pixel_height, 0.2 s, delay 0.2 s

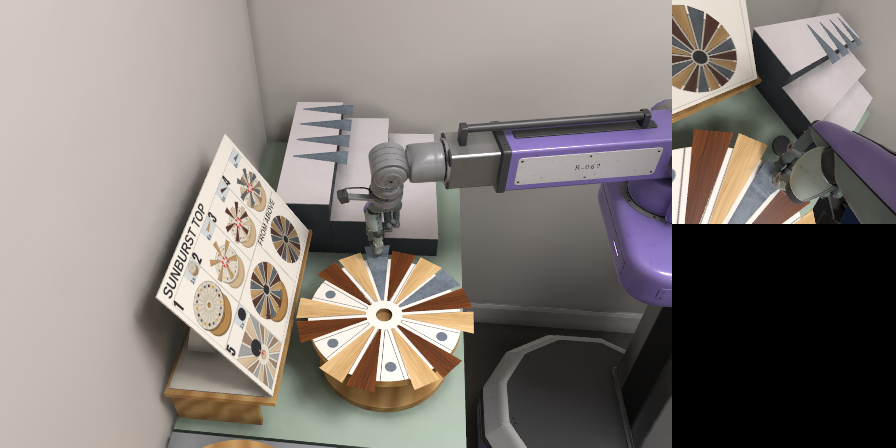R 46 946 906, 5 91 -42, -12 42 90, 0, tips 15 41 122, 23 53 121, 6 52 123, -8 29 64, -17 31 56. Base. Camera 1109, -3 69 72, 100 4 0

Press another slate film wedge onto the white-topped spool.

R376250151500500500500t500499500i500501500m500501500r499500500l501500500 B500500500
